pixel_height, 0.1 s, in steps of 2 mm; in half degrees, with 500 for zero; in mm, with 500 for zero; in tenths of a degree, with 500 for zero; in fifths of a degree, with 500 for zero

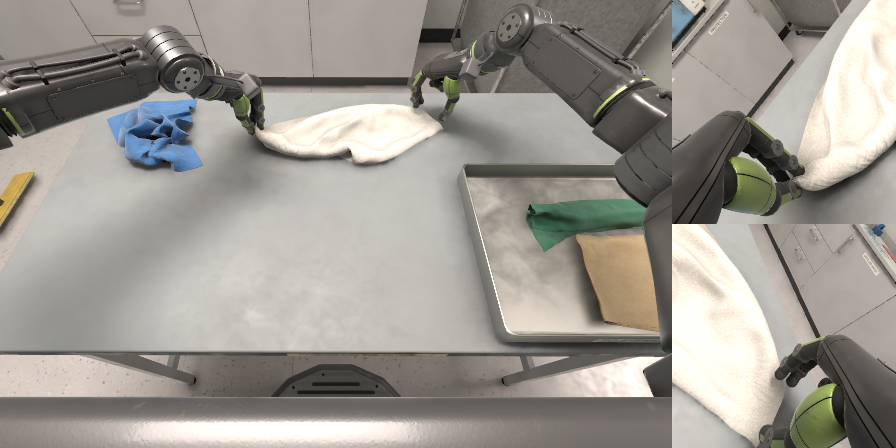R 204 462 581, -1 100 2, -70 -2 72, 48, tips 15 15 125, 24 78 126, 6 79 126, -10 40 66, -21 39 60. L -165 452 518, 2 100 2, -38 3 -92, 0, tips 15 -35 126, 27 -49 125, 6 -50 127, -10 -43 56, -22 -41 51. Base. Head 0 58. Camera 1325, 0 85 53, 100 0 0

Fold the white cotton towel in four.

R429107430500500500499i500501500m500500500r500500500l500500500 L253123437t504466485i493513494m498517491r500500500l500500500 B500500500
